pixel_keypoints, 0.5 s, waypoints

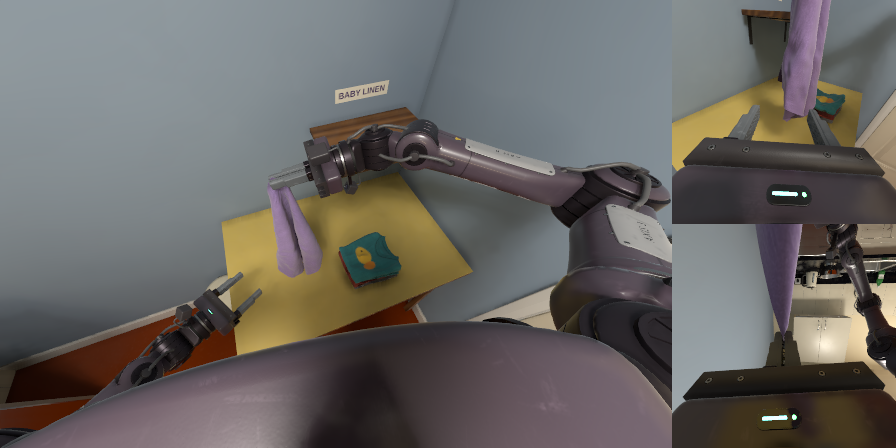R -117 -84 440, -95 30 0, 27 85 -46, 2. L -248 172 629, 59 -56 58, 80 50 -33, 69. Base. Camera 842, 0 -55 -83

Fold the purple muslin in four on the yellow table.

R498405501440432492441440498 L371641501421605499401576500 B500500500
